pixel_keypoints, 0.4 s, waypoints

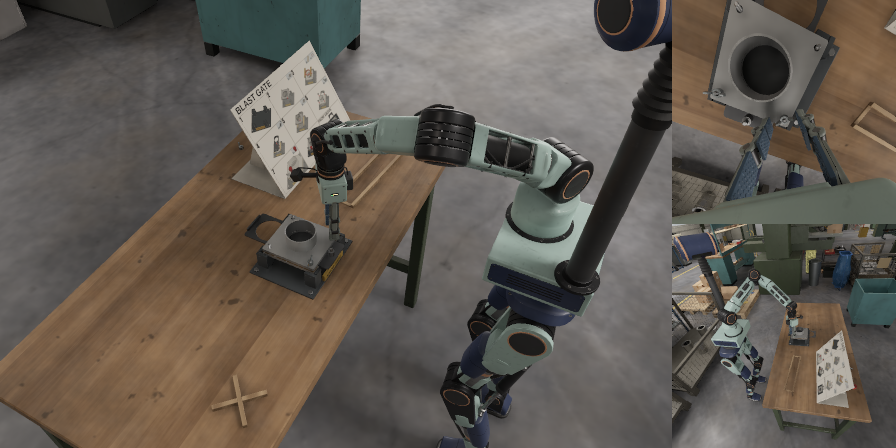R -10 4 1447, 1 69 72, -18 -71 68, 43. Base. Camera 1140, -1 -69 -72

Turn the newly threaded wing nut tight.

R494448500498502512492498488 B500500500
